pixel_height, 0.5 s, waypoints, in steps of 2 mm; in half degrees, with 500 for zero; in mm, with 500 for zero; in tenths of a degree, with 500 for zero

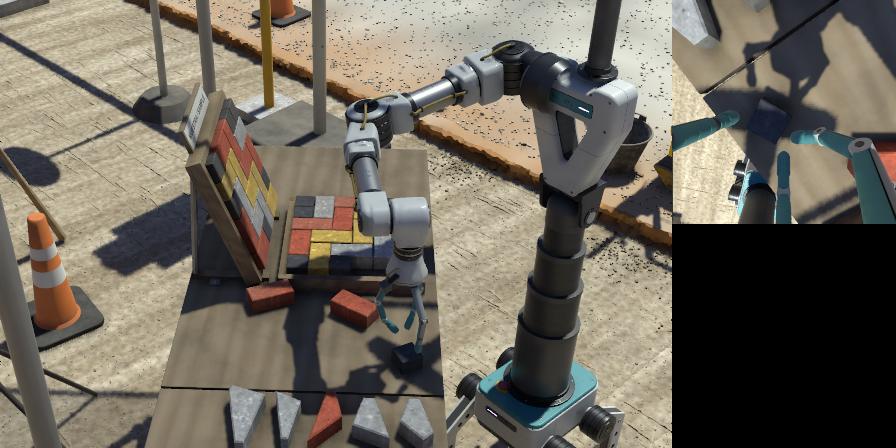R 147 1355 1528, 0 100 0, -42 0 91, 51, tips 0 -65 200, 13 8 200, -14 7 200. Base. Camera 2288, 0 58 82, 100 0 0

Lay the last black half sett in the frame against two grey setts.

R400346440500499500499t500500500i500499500m500500500 B500500500
